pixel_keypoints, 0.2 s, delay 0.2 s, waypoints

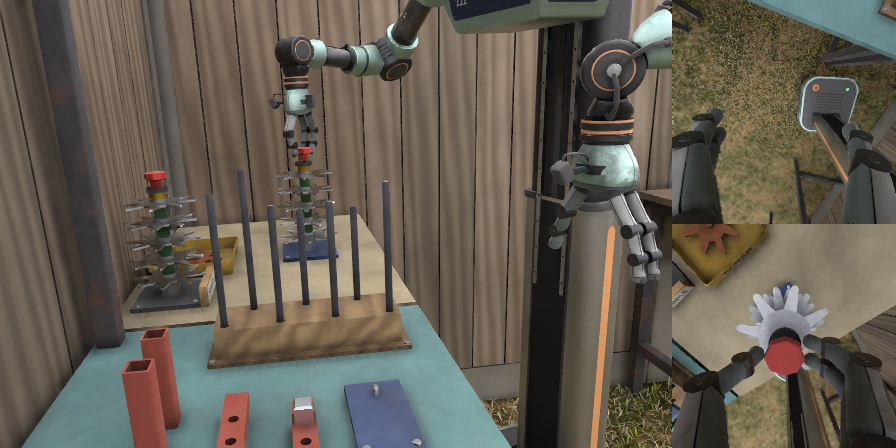R -88 -188 1320, 6 96 26, 44 -25 86, 43, tips 0 -31 145, 12 29 146, -12 30 146. L 348 39 700, 5 96 26, -36 -22 91, 126, tips 0 75 145, 12 -74 147, -12 -74 147. Base. Camera 422, -5 -97 -25

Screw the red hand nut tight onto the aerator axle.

R461315500469389496460385503t500499500i500502500m500502500 L765409500 B500499500
